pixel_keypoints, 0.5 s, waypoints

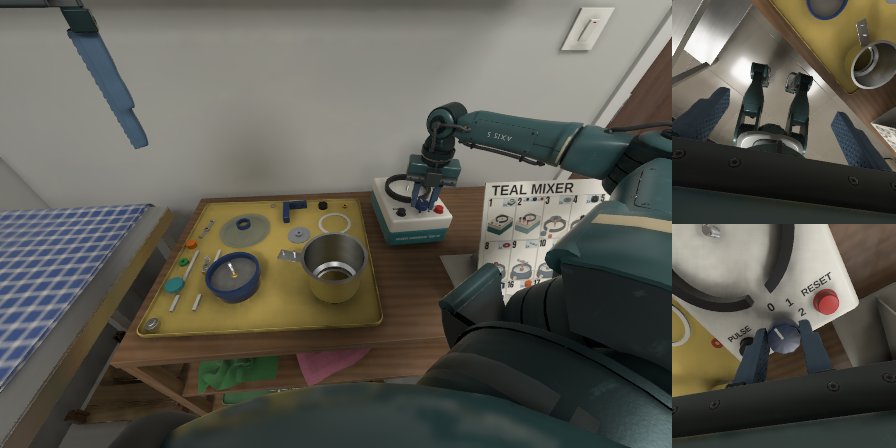R 224 -55 635, 0 74 67, 97 16 -18, 32. L -212 -52 170, 0 74 67, 82 -38 43, 110. Base. Head -35 42. Camera 1300, 0 -74 -67

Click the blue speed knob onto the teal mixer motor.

R596412515575471512592474514 L068067495304355499097428498 B500500500
